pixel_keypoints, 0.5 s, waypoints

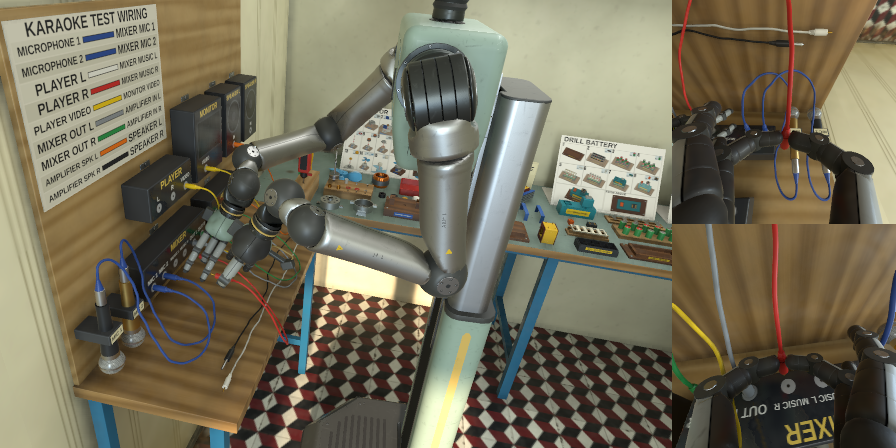R -334 90 1242, -48 80 37, -12 35 -93, 5, tips 0 -14 129, 23 77 145, 0 9 131, -23 77 145. L -230 114 998, -57 69 44, -19 41 -89, 5, tips 0 14 130, 23 -77 145, 0 -9 132, -23 -77 145. Base. Camera 821, 9 -87 -48

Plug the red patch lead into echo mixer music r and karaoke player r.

R390496497372549495370553501t500509495i500500501m500485491r500500500 L418522500387583502391577496t500490494i500501500m500516490r500501500 B500500500
